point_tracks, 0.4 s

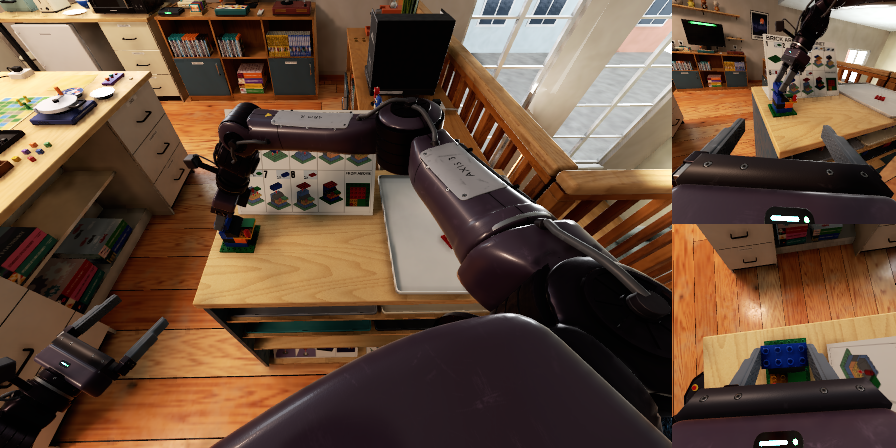R -293 -22 670, -46 54 70, 3 -78 62, 62. L -378 169 486, 36 -59 72, 93 29 -23, 110. Base. Head -31 51. Camera 616, 0 -63 -78
0: (230.3, 184.5, 0.585)
1: (217.3, 227.0, 0.644)
2: (226.8, 202.8, 0.695)
10: (63.6, 377.8, 0.400)
11: (161.4, 325.7, 0.471)
12: (109.5, 300.3, 0.501)
base: (0.000, 0.000, 0.000)
head: (-0.534, 0.892)

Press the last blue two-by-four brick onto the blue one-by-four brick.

0: (231.4, 184.2, 0.586)
1: (218.9, 225.2, 0.647)
2: (227.2, 203.9, 0.693)
10: (63.7, 377.7, 0.400)
11: (161.5, 325.6, 0.472)
12: (109.6, 300.3, 0.501)
head: (-0.532, 0.892)
